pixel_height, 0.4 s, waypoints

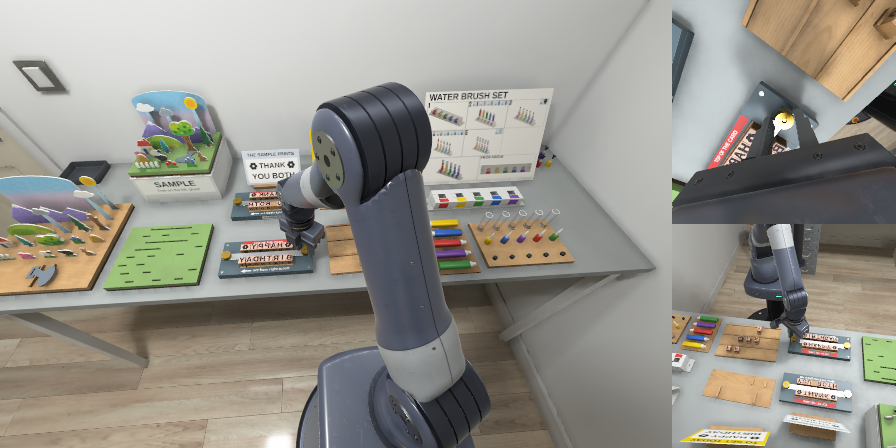R -85 642 421, 0 100 0, 84 0 -55, 31. Base. Camera 685, 0 78 62, 100 0 0

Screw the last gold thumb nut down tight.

R304248043500407500500
